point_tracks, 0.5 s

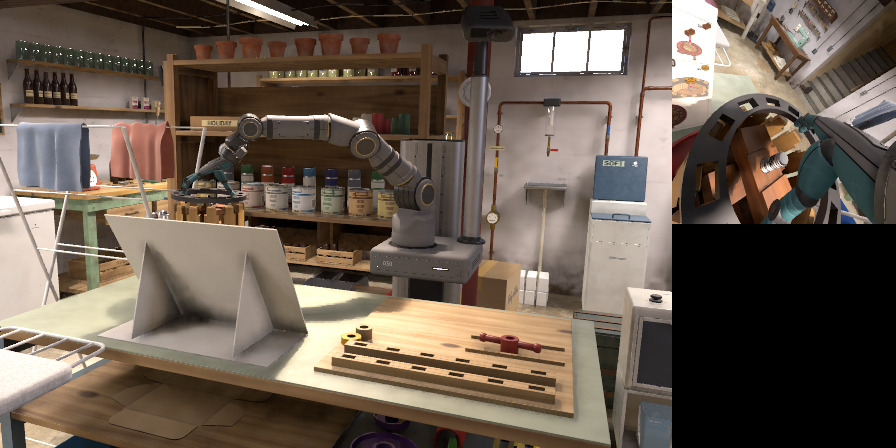R -336 -70 1530, -1 99 17, -100 -1 1, 81, tips 1 -22 94, 17 110 89, 4 111 91. Base. Camera 461, 1 -99 -17
0: (208.2, 151.6, 1.510)
1: (228.1, 197.1, 1.530)
2: (190.5, 196.6, 1.531)
3: (0.001, -0.022, 0.094)
4: (0.017, 0.110, 0.089)
5: (0.004, 0.111, 0.091)
base: (0.000, 0.000, 0.000)

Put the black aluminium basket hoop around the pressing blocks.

0: (207.2, 154.4, 1.507)
1: (228.3, 199.6, 1.521)
2: (191.2, 200.0, 1.529)
3: (0.015, -0.051, 0.062)
4: (0.024, 0.122, 0.079)
5: (-0.002, 0.135, 0.068)
